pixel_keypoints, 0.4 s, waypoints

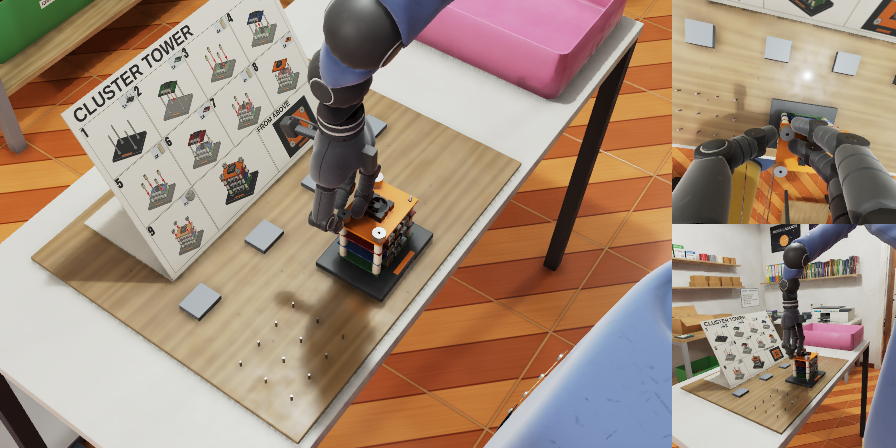R 9 -18 1231, 2 60 80, 49 -70 52, 15, tips 0 -20 176, 15 18 178, -15 16 177. Camera 1088, 0 -62 -78

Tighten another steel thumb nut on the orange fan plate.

R504397500502488503509473497t500508500i500493500m500495501
